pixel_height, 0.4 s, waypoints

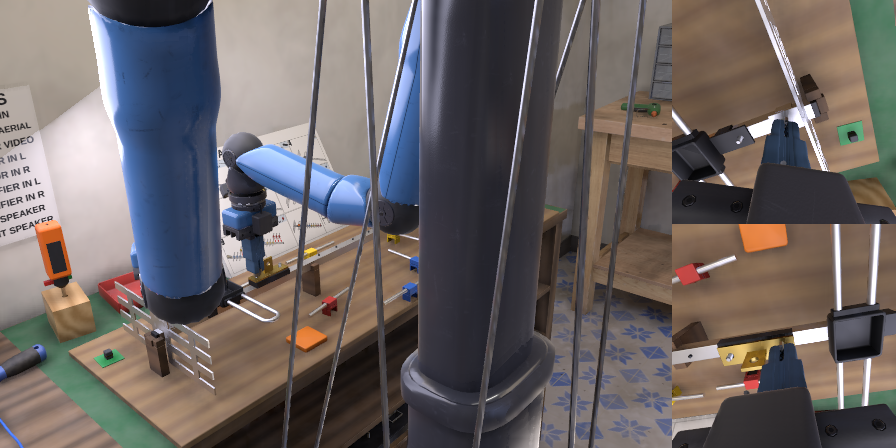R -180 535 1099, 0 100 0, -69 0 -72, 2. L -311 543 962, 0 100 1, -97 0 -22, 2. Base. Camera 666, -2 38 92, 100 4 0

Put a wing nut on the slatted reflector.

R254264132500500500498 L168309119500501500498 B500500500
